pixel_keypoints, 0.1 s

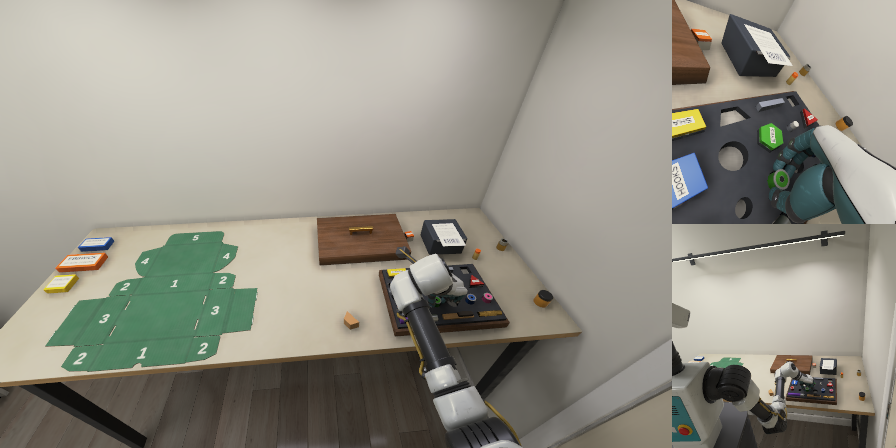R 284 214 772, 0 78 63, 82 -36 45, 17, tips 15 30 124, 24 63 125, 6 62 125, -10 43 56, -22 42 51. Base. Camera 706, 0 -77 -63

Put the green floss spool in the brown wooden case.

R610569499594618497604606502t500497500i500503500m500503500r500500500l501499501 B500500500
